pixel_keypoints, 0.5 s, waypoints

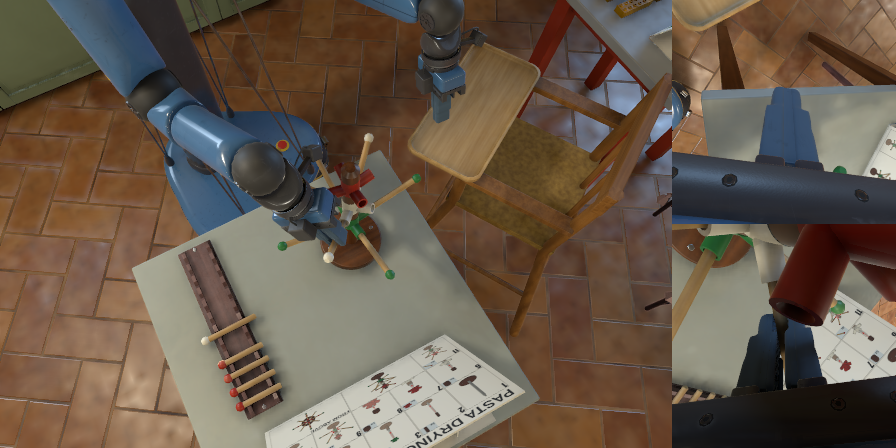R 0 21 897, 49 44 75, 86 -10 -50, 10. L 211 -220 1034, 16 60 78, 37 70 -61, 0. Base. Camera 1859, -3 -38 -93

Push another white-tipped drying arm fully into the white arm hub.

R464467505490515511511511503 L604257502607337502602328502 B500501502
